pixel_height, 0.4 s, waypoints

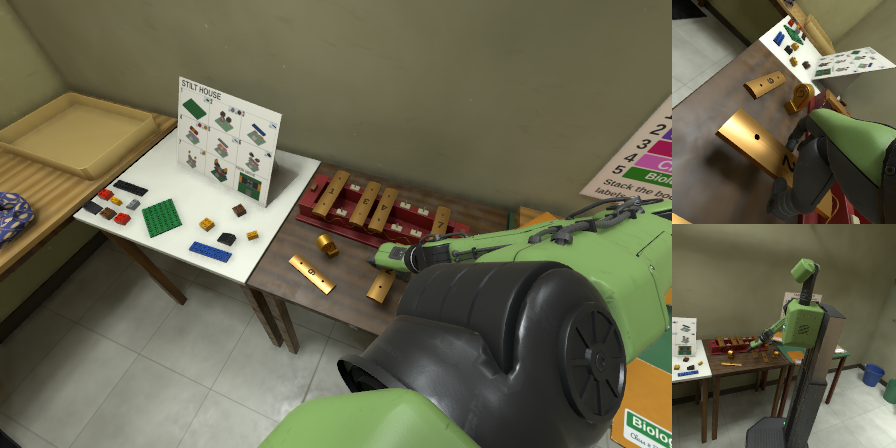R 140 717 385, 14 98 17, -85 3 53, 23, tips 17 20 108, 19 72 108, 6 45 63, -10 42 56. Base. Head -46 53. Camera 768, 0 80 60, 100 0 0

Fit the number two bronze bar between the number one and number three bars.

R363212146501483501485t502521492i502481491m500500500r500500500 B500500500
